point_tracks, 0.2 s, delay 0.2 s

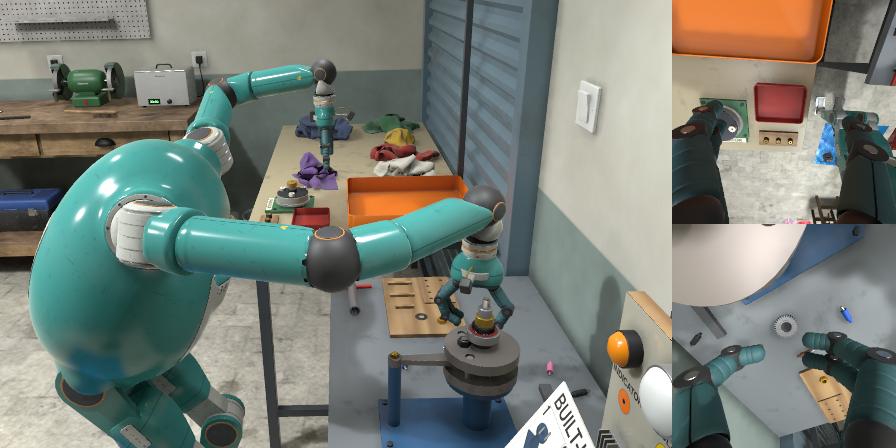R 249 185 1093, 1 92 39, -91 -16 39, 36, tips 0 -28 130, 12 26 131, -12 26 131. L -26 -191 1695, 3 92 38, 1 38 -93, 126, tips 0 75 145, 12 -74 147, -12 -74 147. Base. Camera 726, -2 -92 -38
0: (476.5, 265.5, 1.045)
1: (486.3, 327.3, 1.082)
2: (455.7, 320.4, 1.104)
3: (0.000, -0.028, 0.130)
4: (0.012, 0.026, 0.131)
5: (-0.012, 0.026, 0.131)
10: (324.0, 113.9, 1.650)
11: (325.5, 163.2, 1.628)
12: (325.9, 149.1, 1.763)
13: (0.000, 0.075, 0.145)
14: (0.012, -0.074, 0.147)
15: (-0.012, -0.074, 0.147)
base: (0.000, 0.000, 0.000)

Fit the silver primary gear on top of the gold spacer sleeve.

0: (471.1, 292.4, 1.091)
1: (481.3, 351.4, 1.125)
2: (452.6, 343.3, 1.152)
3: (0.000, -0.027, 0.130)
4: (0.012, 0.025, 0.131)
10: (324.1, 114.0, 1.650)
11: (325.5, 163.3, 1.628)
12: (325.9, 149.1, 1.763)
